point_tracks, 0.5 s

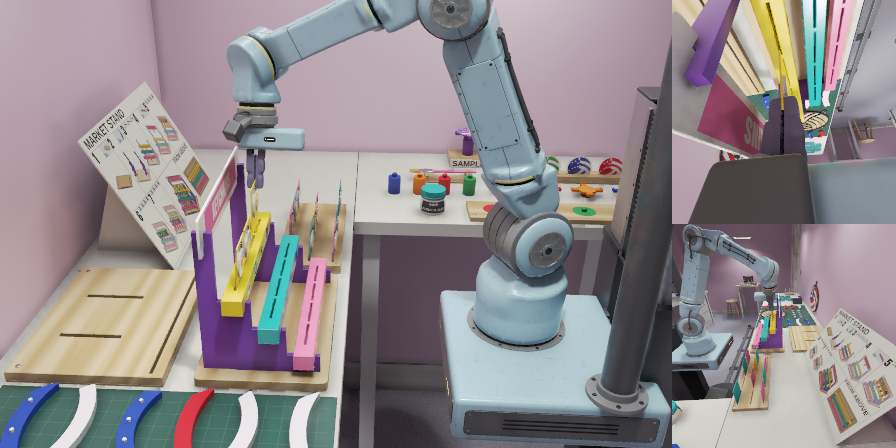R -132 -71 1152, -4 98 19, 100 5 -4, 1. Base. Camera 1498, 0 -90 -44
0: (255.8, 105.1, 1.130)
1: (247.9, 179.2, 1.153)
2: (260.5, 179.9, 1.152)
base: (0.000, 0.000, 0.000)

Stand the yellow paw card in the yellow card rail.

0: (252.0, 113.9, 1.112)
1: (244.1, 189.1, 1.135)
2: (256.5, 189.7, 1.134)
